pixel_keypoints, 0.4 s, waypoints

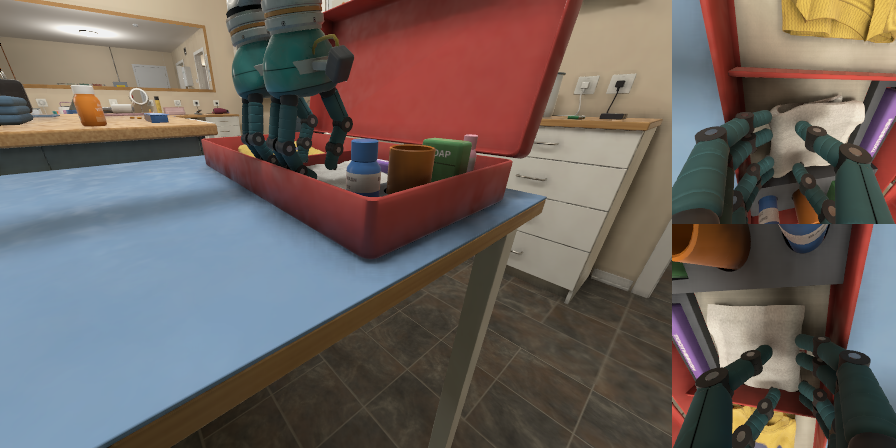R -25 -81 361, 11 81 57, -78 43 -46, 25, tips 0 -21 146, 12 20 147, -12 20 146. L -70 -103 410, 21 87 45, 77 -43 48, 24, tips 0 21 146, 12 -21 146, -12 -20 146. Base. Head 0 24. Camera 130, 0 -91 -41

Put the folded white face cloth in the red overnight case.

R463240483487396475461408475t500500500i500500500m500500500 L424255487460386482432398471t500501500i500496502m500500500 B500500500 E500499
